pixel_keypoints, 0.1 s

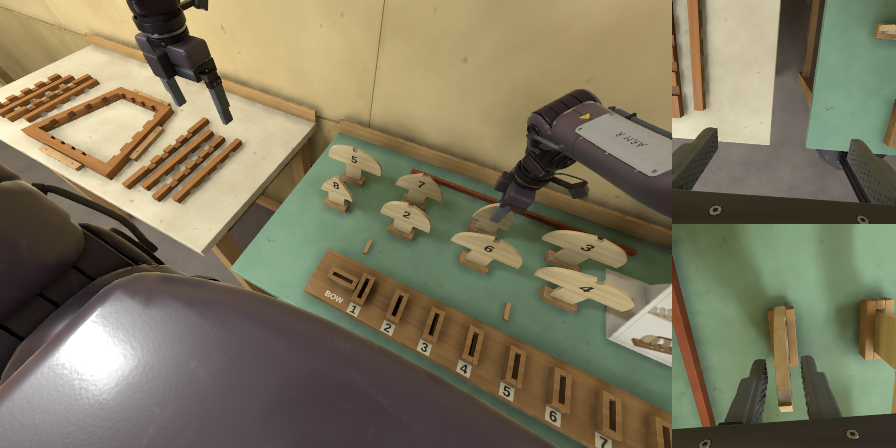R 406 -29 669, 0 54 84, -48 74 -47, 28. L -260 -226 516, 0 54 84, 88 40 -25, 110. Base. Head 28 57. Camera 646, 0 -53 -85

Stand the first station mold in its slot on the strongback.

R687436508660473507657494507 L333221499 B500500500
